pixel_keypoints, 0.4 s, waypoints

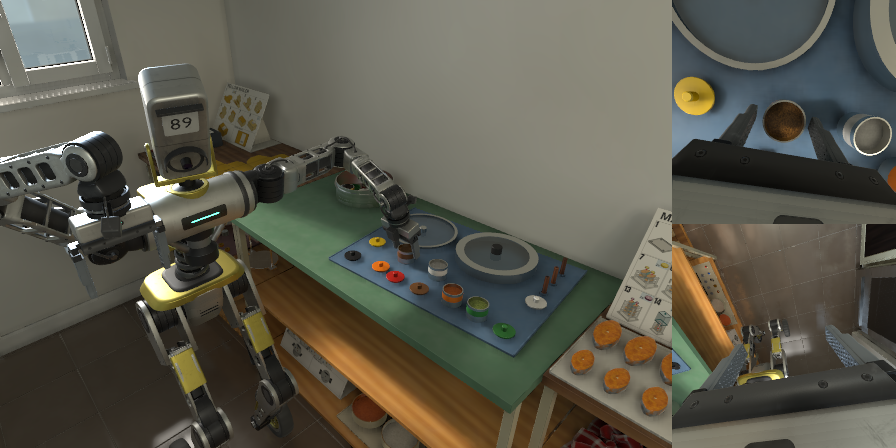R -344 84 770, 4 87 49, -76 34 -55, 110. L 216 77 1423, 27 72 64, 64 36 -68, 72. Base. Camera 1641, -4 -87 -49

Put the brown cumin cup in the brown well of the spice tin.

L562492499577541505561528492 B500500500
